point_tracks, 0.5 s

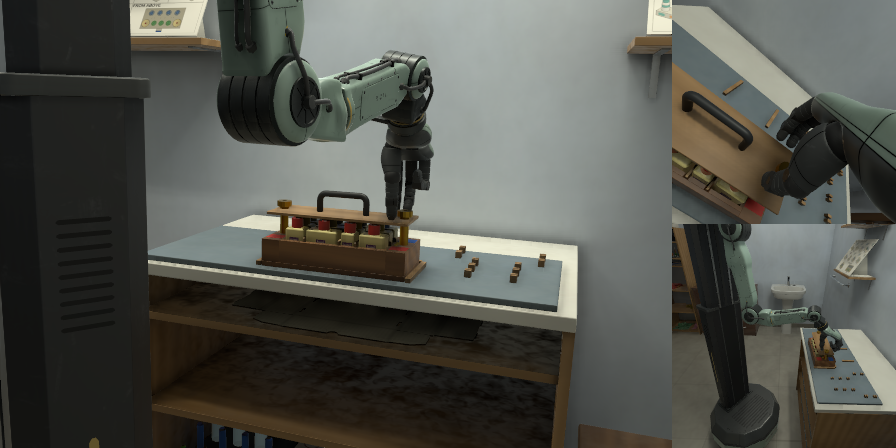R 115 -32 1210, -3 98 19, 28 -18 94, 53, tips 24 18 149, 31 90 150, 8 89 149, -13 48 79. Base. Camera 327, 3 -98 -19
0: (400.6, 139.2, 1.187)
1: (393.9, 208.4, 1.176)
2: (401.3, 202.3, 1.245)
3: (0.024, 0.018, 0.149)
4: (0.031, 0.090, 0.150)
5: (0.008, 0.089, 0.149)
6: (-0.013, 0.048, 0.079)
base: (0.000, 0.000, 0.000)

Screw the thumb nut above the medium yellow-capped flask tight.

0: (407.2, 140.2, 1.167)
1: (411.0, 210.7, 1.157)
2: (396.9, 204.2, 1.222)
3: (0.020, 0.023, 0.149)
